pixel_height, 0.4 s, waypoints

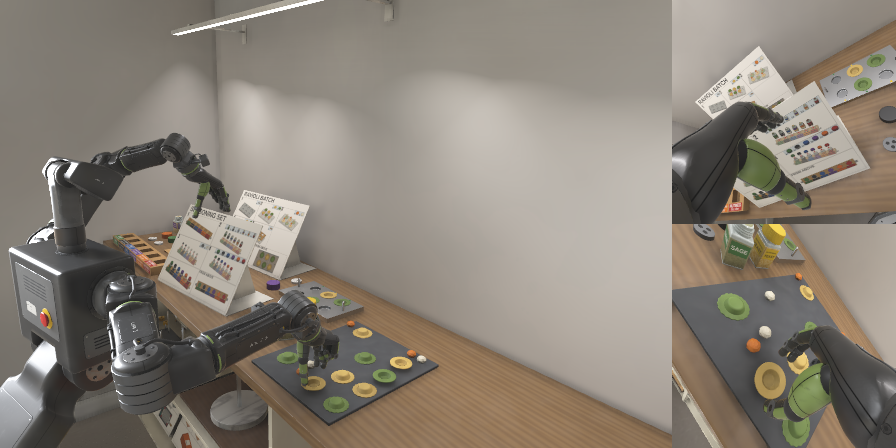R -36 592 949, 1 100 0, 40 0 92, 62, tips 15 8 125, 24 85 125, 6 85 125, -9 40 66, -21 40 59. L -367 327 1379, 0 100 0, -60 0 -80, 96, tips 15 12 123, 21 -106 124, 4 -106 125, -13 -107 122, -28 -104 102. Base. Camera 645, 1 25 97, 100 -3 0

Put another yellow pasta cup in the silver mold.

R313376034500501501501t500500500i500500500m500500500r500500500l500500500 L211210318500500500500 B500500500
